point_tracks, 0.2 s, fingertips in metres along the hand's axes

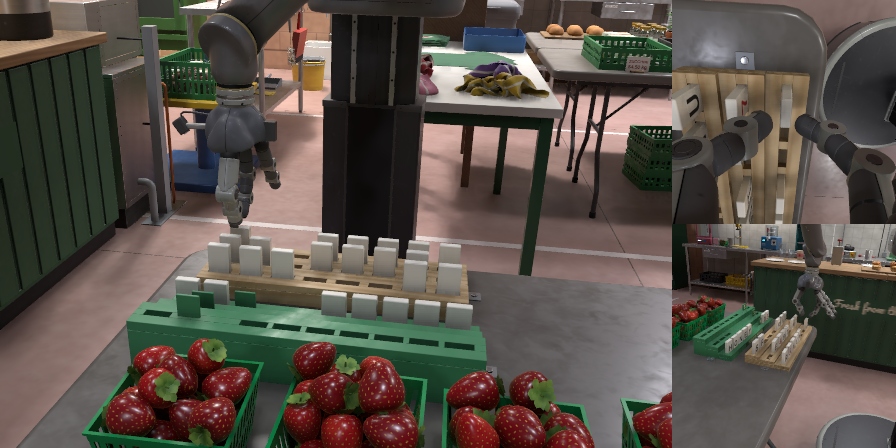R -161 -25 1107, -2 93 37, 17 -36 92, 20, tips 0 -23 176, 30 124 157, 0 20 178, -30 122 159. Base. Camera 500, 2 -92 -38
0: (235.8, 137.3, 1.063)
1: (234.4, 211.8, 1.089)
2: (241.6, 203.8, 1.125)
3 thumb: (0.000, -0.023, 0.176)
4 index: (0.030, 0.124, 0.157)
5 middle: (0.000, 0.020, 0.178)
6 ring: (-0.030, 0.122, 0.159)
base: (0.000, 0.000, 0.000)

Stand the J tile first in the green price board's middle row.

0: (236.3, 139.2, 1.067)
1: (235.1, 213.3, 1.094)
2: (242.2, 205.2, 1.130)
4 index: (0.030, 0.126, 0.157)
6 ring: (-0.030, 0.125, 0.157)
